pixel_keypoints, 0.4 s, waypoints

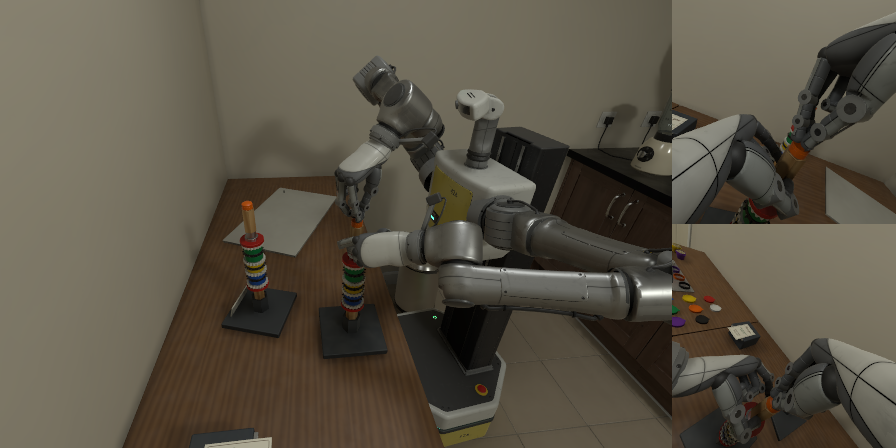R 46 -22 704, -2 85 52, -86 25 -44, 0, tips 18 46 135, 26 55 136, 6 55 134, -11 44 66. L 43 35 745, -34 -3 94, 93 -18 33, 10, tips 17 -32 122, 18 -69 124, 7 -49 67, -11 -47 60. Base. Camera 710, 2 -85 -52

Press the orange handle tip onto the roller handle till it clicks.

R523408506524487506516490506t501509497i499496498m500499500r500500500 L543529500522521498514523503t500488496i502514494m500501501r500500500 B500500500
